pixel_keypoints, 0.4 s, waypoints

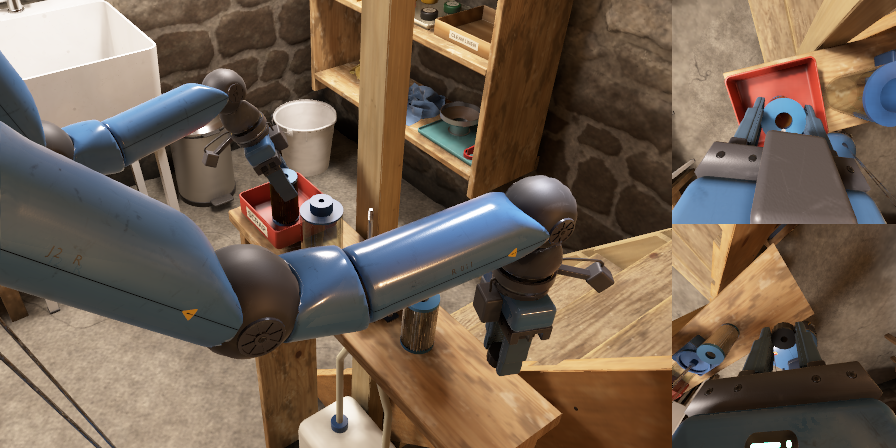R 209 161 794, 0 78 63, 18 62 -77, 32. L -95 -77 1203, 42 65 63, 19 62 -76, 53. Base. Camera 781, 0 -78 -63

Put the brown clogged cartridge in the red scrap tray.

R682587500661680485667699516 L418372501453465491446419510 B500500500
